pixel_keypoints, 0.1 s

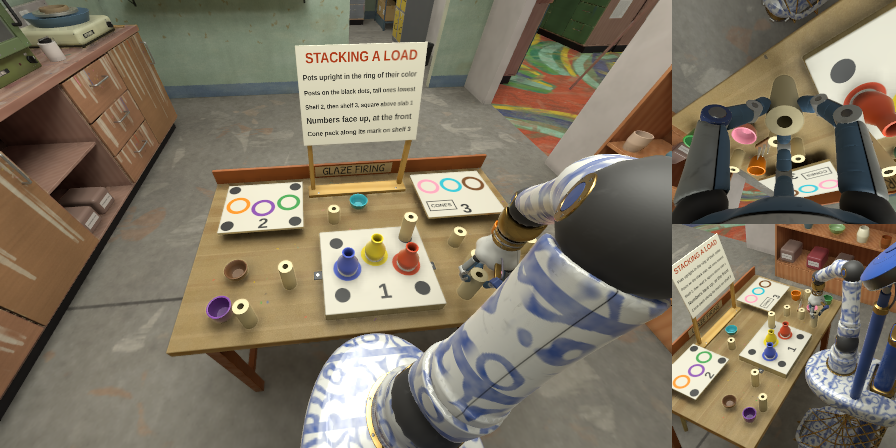R 359 132 663, 1 66 76, -58 -61 54, 34, tips 0 -25 146, 23 12 146, -21 12 146. Base. Head -6 49. Camera 738, 0 -66 -75

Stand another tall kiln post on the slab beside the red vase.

R640524501626575507614559494t500509496i486493494m513493494 B500500500
